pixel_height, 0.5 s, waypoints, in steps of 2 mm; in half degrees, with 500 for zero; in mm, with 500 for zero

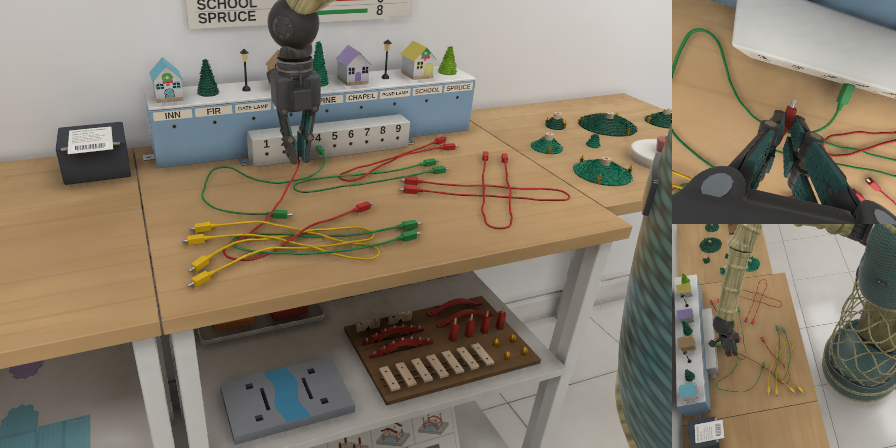R -64 438 1016, 2 100 -1, 95 -1 31, 11. Camera 1299, 1 51 86, 100 -2 0

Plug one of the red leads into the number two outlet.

R294155421501497500489
